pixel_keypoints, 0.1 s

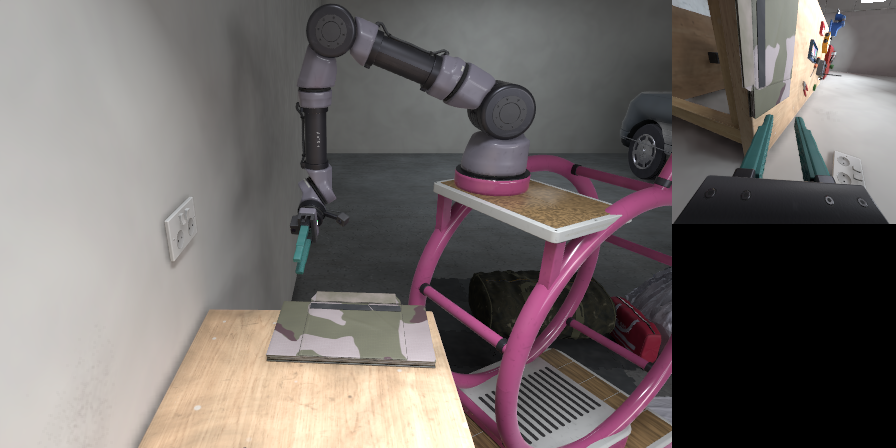R -83 87 1013, -14 71 -69, -6 -70 -71, 31. Camera 552, -1 -93 -37

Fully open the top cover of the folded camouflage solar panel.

R472510505463579506461557506
